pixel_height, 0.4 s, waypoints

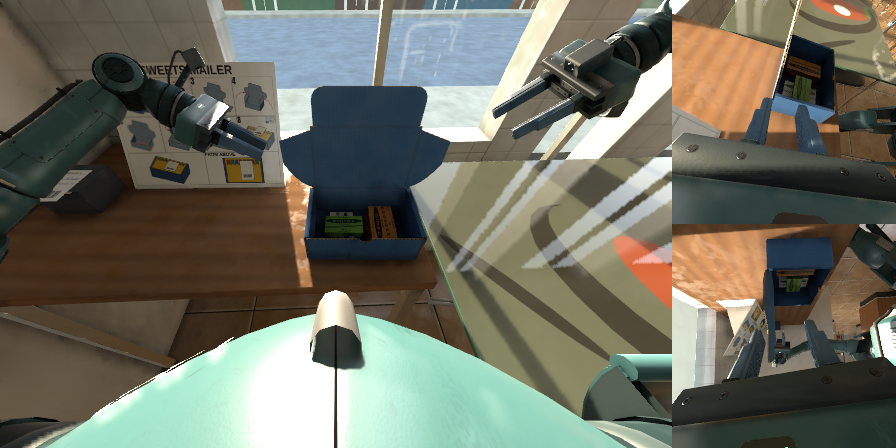R 294 168 381, -79 62 -3, 15 14 -98, 50. L -153 231 399, 84 54 1, 5 -6 -100, 30. Base. Head 0 49. Camera 414, 0 75 66, 100 0 0

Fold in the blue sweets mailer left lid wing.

R484099266484517515500 L267146159506506496500
